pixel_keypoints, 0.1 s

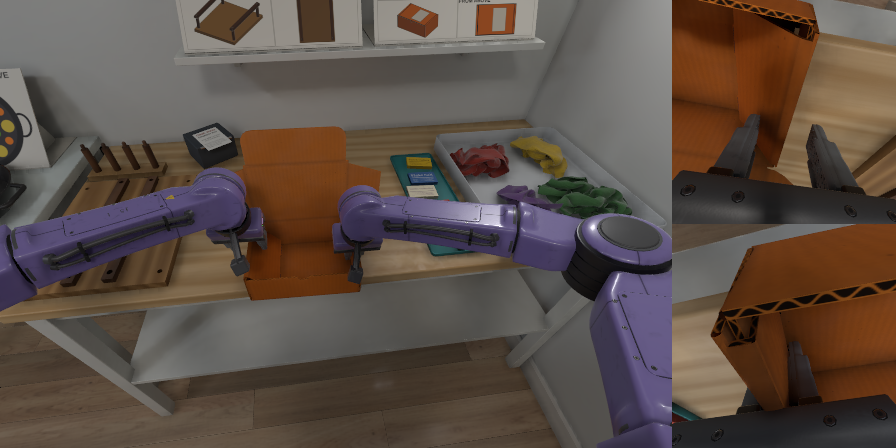R 38 65 728, -3 40 92, -99 7 -7, 13. L -184 40 674, -3 37 93, -100 8 -6, 51. Base. Head -7 46. Camera 1405, 0 -70 -71

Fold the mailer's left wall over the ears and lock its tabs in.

R521518511521544511510546511 L408517557406546547436543547 B500500500 E499500
